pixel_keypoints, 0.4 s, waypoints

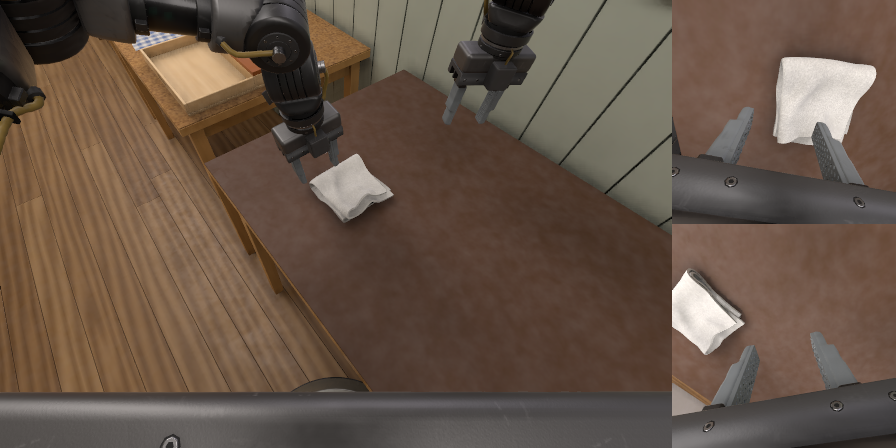R 236 -198 569, -7 56 82, 99 -7 13, 55. L -36 -111 616, 13 48 87, 85 -50 16, 62. Base. Head 0 56. Camera 564, 0 -56 -83

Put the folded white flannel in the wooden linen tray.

R660237500 L484366541511411537479444535
